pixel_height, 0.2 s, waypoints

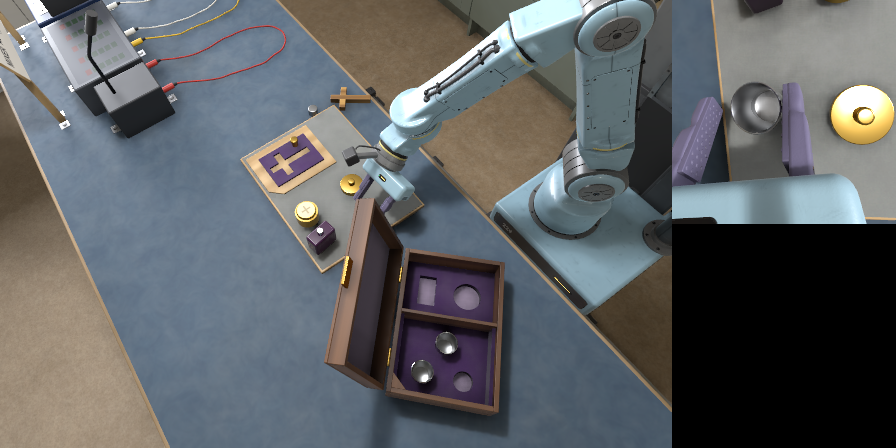R -9 833 476, -55 71 -45, -62 1 78, 49. Camera 890, -7 89 45, 100 7 0

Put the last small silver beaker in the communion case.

R361198051500499500500
